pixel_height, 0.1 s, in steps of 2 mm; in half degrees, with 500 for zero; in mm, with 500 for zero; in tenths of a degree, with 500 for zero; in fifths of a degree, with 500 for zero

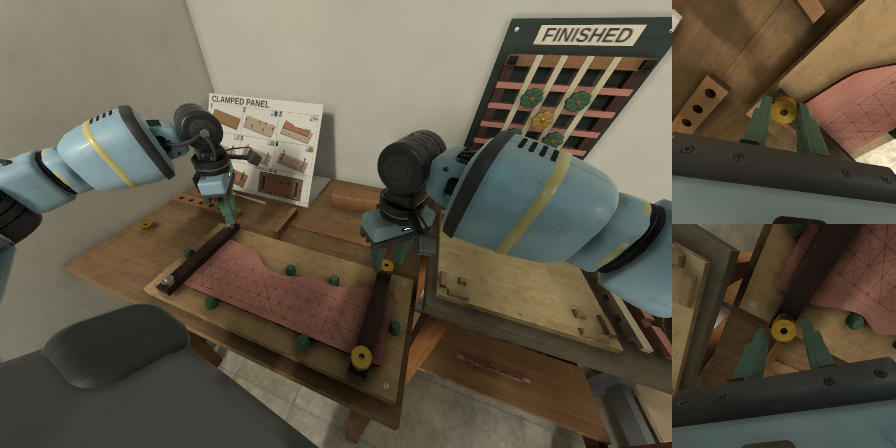R 101 344 282, 0 100 0, -93 0 -38, 40. L -258 347 432, -1 100 0, 21 0 -98, 29. Base. Head 29 41. Camera 1231, 0 66 75, 100 0 0

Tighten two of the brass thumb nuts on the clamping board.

R386264437500500500500 L225215441499502500471 B500500500
